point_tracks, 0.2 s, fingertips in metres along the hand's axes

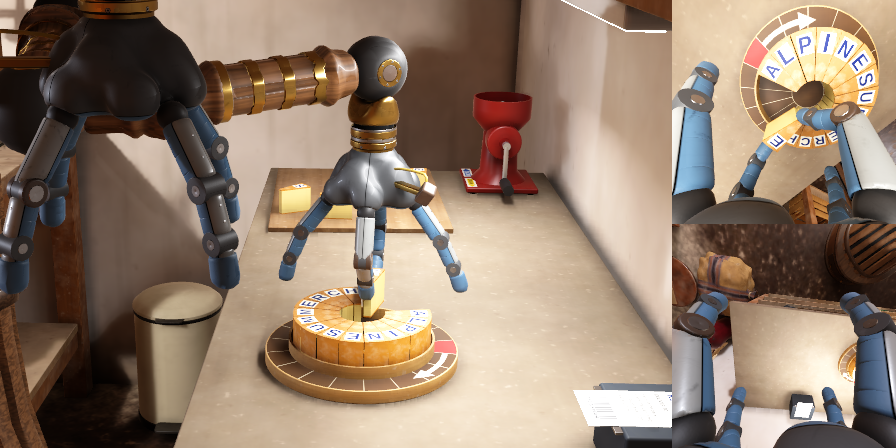R -169 10 804, -1 95 32, 64 -23 73, 195, tips 0 -110 179, 109 0 179, 0 109 179, -109 0 179. L 47 72 1320, -1 95 31, -17 30 -94, 55, tips 0 38 179, 120 0 176, 0 -37 179, -116 0 177. Base. Camera 573, 1 -95 -31
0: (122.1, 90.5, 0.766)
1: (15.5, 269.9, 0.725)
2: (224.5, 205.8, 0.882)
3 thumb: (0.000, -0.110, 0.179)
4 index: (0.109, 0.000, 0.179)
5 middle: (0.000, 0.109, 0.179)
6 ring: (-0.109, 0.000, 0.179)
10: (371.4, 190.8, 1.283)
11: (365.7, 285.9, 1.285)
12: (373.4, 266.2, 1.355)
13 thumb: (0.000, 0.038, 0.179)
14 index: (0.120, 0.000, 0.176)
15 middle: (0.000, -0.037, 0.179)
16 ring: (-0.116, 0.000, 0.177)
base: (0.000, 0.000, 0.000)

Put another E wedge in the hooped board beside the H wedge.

0: (121.8, 90.3, 0.766)
1: (15.1, 269.6, 0.725)
2: (224.1, 205.8, 0.883)
10: (369.9, 201.0, 1.287)
11: (365.3, 293.8, 1.296)
12: (371.4, 277.6, 1.353)
13 thumb: (0.000, 0.030, 0.175)
15 middle: (0.000, -0.027, 0.175)
